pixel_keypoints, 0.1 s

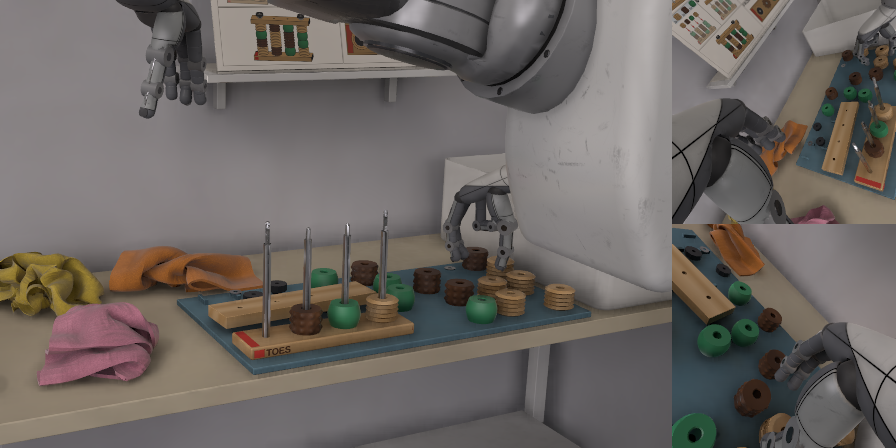R 207 46 1467, -3 97 25, -71 -19 68, 54, tips 13 16 134, 26 86 136, 7 86 135, -11 44 70. L -182 -140 1145, -3 97 25, -21 24 -95, 104, tips 9 10 133, 25 -112 135, 6 -113 135, -11 -113 131. Base. Camera 1288, 3 -97 -25

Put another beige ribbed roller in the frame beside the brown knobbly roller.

R659435515676563515632546515t500500500i500500500m500500500r500500500 L338152500 B500500500
